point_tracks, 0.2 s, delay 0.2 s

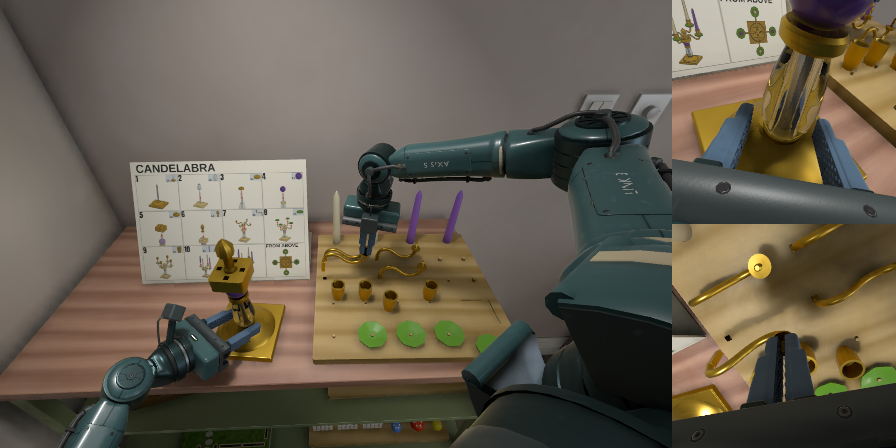R 68 54 669, -5 79 61, 98 17 -14, 4. L -187 197 603, 58 -19 79, 79 37 -48, 54. Base. Head -35 37. Camera 566, 0 -80 -61
0: (371.8, 202.7, 0.596)
1: (359.8, 246.0, 0.671)
2: (370.6, 248.0, 0.667)
10: (185.1, 351.7, 0.508)
11: (254.9, 330.0, 0.585)
12: (231.4, 310.6, 0.621)
base: (0.000, 0.000, 0.000)
head: (-0.619, 0.651)

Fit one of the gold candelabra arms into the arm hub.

0: (345.0, 170.5, 0.537)
1: (336.4, 223.5, 0.608)
2: (345.9, 222.8, 0.611)
10: (185.9, 353.0, 0.510)
11: (255.2, 331.9, 0.588)
12: (231.9, 312.5, 0.624)
